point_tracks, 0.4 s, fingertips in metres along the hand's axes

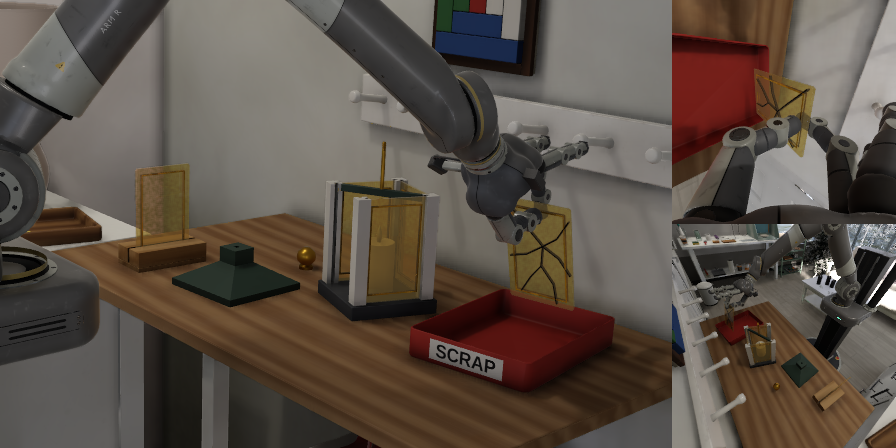R 275 -1 1538, 46 49 74, 44 -85 29, 0, tips 0 10 165, 30 124 157, 0 26 182, -30 125 157. Camera 561, 4 -97 -25
0: (500.2, 177.9, 1.449)
1: (527.1, 228.1, 1.535)
2: (532.6, 216.0, 1.541)
3 thumb: (0.000, 0.010, 0.165)
4 index: (0.030, 0.124, 0.157)
5 middle: (0.000, 0.026, 0.182)
6 ring: (-0.030, 0.125, 0.157)

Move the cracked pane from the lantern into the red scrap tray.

0: (499.5, 180.1, 1.451)
1: (526.5, 230.1, 1.537)
2: (532.0, 218.0, 1.542)
3 thumb: (0.000, 0.012, 0.165)
5 middle: (0.000, 0.015, 0.178)
